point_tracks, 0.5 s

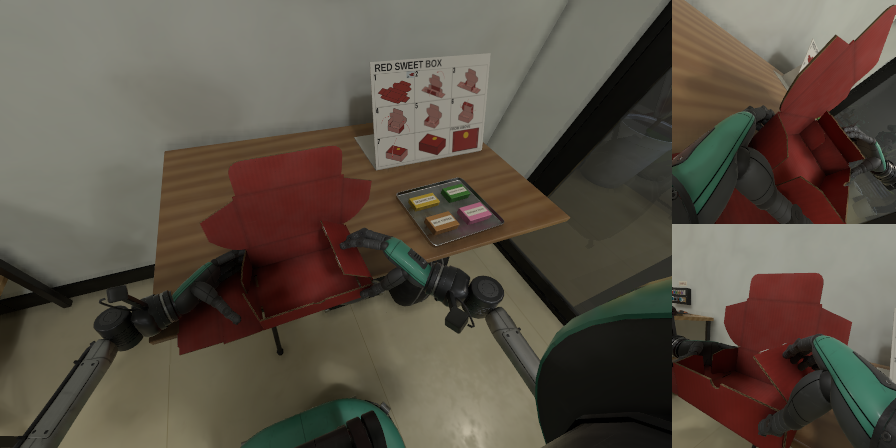R 40 87 527, -81 30 50, -36 -93 -3, 89, tips 15 -7 124, 21 97 125, 4 97 125, -12 93 123, -28 97 106. L -173 117 535, 99 13 10, -4 75 -66, 96, tips 15 28 114, 21 -121 114, 4 -123 115, -13 -123 111, -29 -121 88. Base. Head -20 41. Camera 1246, 6 -63 -77
0: (413.4, 252.2, 0.467)
1: (365.0, 292.3, 0.529)
2: (345.3, 241.3, 0.525)
3: (0.015, -0.007, 0.124)
4: (0.021, 0.097, 0.125)
5: (0.004, 0.097, 0.125)
6: (-0.012, 0.093, 0.123)
7: (-0.028, 0.097, 0.106)
10: (186.9, 274.6, 0.523)
11: (241.4, 309.3, 0.497)
12: (255.8, 257.2, 0.573)
13: (0.015, 0.028, 0.114)
14: (0.021, -0.121, 0.114)
15: (0.004, -0.123, 0.115)
16: (-0.013, -0.123, 0.111)
17: (-0.029, -0.121, 0.088)
base: (0.000, 0.000, 0.000)
head: (-0.341, 0.722)

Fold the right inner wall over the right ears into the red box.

0: (391.3, 241.6, 0.458)
1: (362.9, 287.0, 0.533)
2: (331.3, 252.1, 0.529)
3: (0.014, -0.001, 0.125)
4: (0.021, 0.097, 0.126)
5: (0.004, 0.099, 0.125)
6: (-0.012, 0.098, 0.121)
7: (-0.028, 0.098, 0.106)
10: (190.7, 279.0, 0.534)
11: (242.9, 312.1, 0.500)
12: (257.9, 261.0, 0.579)
13: (0.015, 0.028, 0.113)
14: (0.021, -0.117, 0.116)
15: (0.004, -0.122, 0.115)
17: (-0.032, -0.123, 0.084)
